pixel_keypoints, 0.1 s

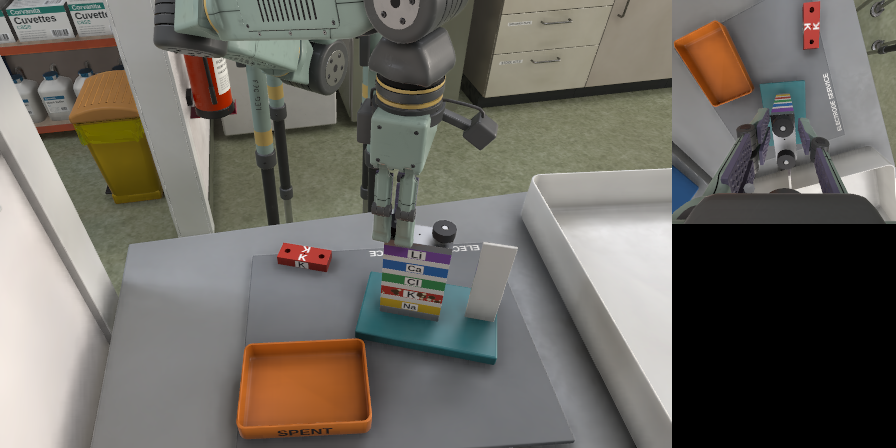R 72 -9 565, 2 74 67, 32 -64 70, 36. Base. Camera 559, -2 -74 -67

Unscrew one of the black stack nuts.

R569351500557502514564474487 B500500500
